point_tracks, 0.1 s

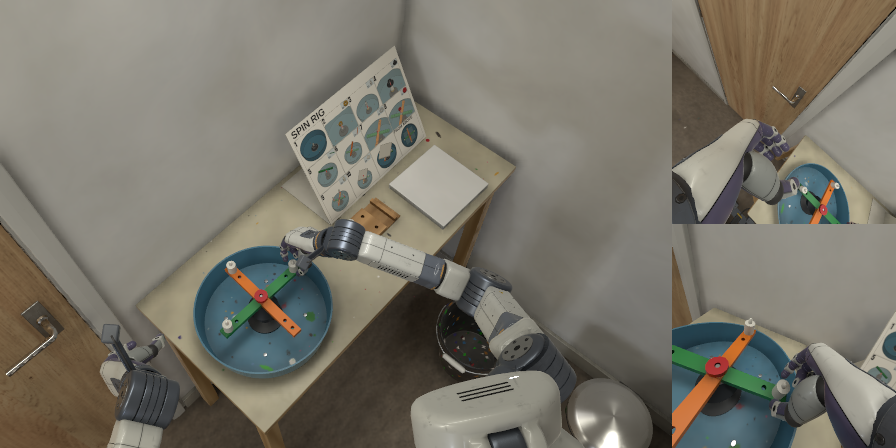R -103 97 1504, -23 64 74, -67 -65 36, 21, tips 15 22 124, 15 72 126, 6 43 73, -10 41 64, -22 39 59. L -327 207 1077, 17 -31 94, 89 -35 -28, 40, tips 15 -19 124, 21 -74 125, 4 -75 125, -12 -75 122, -28 -77 109. Camera 1470, 0 -52 -85
0: (301.2, 231.9, 1.415)
1: (297.3, 269.2, 1.497)
2: (286.3, 257.8, 1.511)
3: (0.015, 0.022, 0.124)
4: (0.015, 0.072, 0.126)
5: (0.006, 0.043, 0.073)
6: (-0.010, 0.041, 0.064)
7: (-0.022, 0.039, 0.059)
10: (108.5, 382.0, 0.965)
11: (158.4, 338.6, 1.069)
12: (129.9, 349.1, 1.086)
13: (0.015, -0.019, 0.124)
14: (0.021, -0.074, 0.125)
15: (0.004, -0.075, 0.125)
16: (-0.012, -0.075, 0.122)
17: (-0.028, -0.077, 0.109)

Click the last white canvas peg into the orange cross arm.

0: (301.1, 230.3, 1.410)
1: (297.1, 267.8, 1.491)
2: (286.2, 256.4, 1.505)
5: (0.006, 0.043, 0.074)
6: (-0.010, 0.040, 0.065)
7: (-0.021, 0.039, 0.059)
10: (108.5, 382.0, 0.965)
11: (158.4, 338.7, 1.069)
12: (129.9, 349.1, 1.086)
14: (0.021, -0.073, 0.125)
